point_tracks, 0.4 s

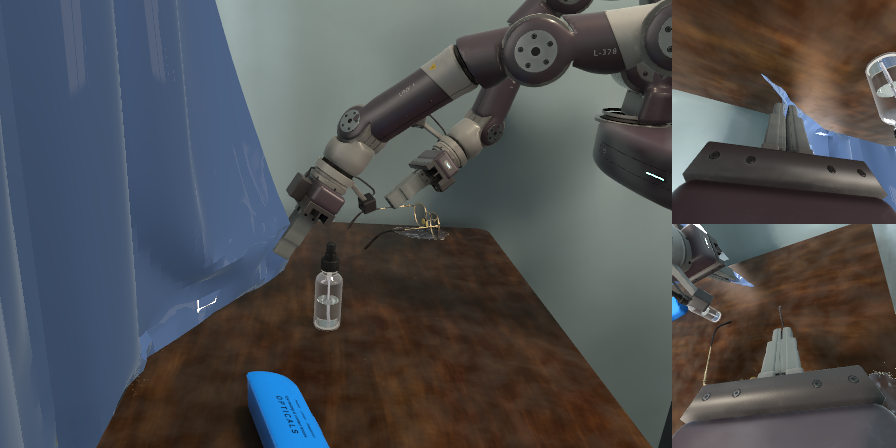R 110 -46 1101, -77 63 -9, -23 -14 96, 1. L -84 37 930, -57 81 13, 27 33 -90, 6. Camera 432, 5 -94 -34
0: (441.3, 158.9, 1.112)
1: (395.2, 198.9, 1.091)
2: (391.7, 197.9, 1.111)
10: (324.7, 184.6, 0.914)
11: (283.7, 249.5, 0.918)
12: (280.6, 243.5, 0.941)

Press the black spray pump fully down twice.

0: (441.4, 158.8, 1.113)
1: (395.2, 198.8, 1.092)
2: (391.8, 197.8, 1.111)
10: (325.7, 183.9, 0.913)
11: (285.9, 252.2, 0.904)
12: (279.6, 239.1, 0.954)
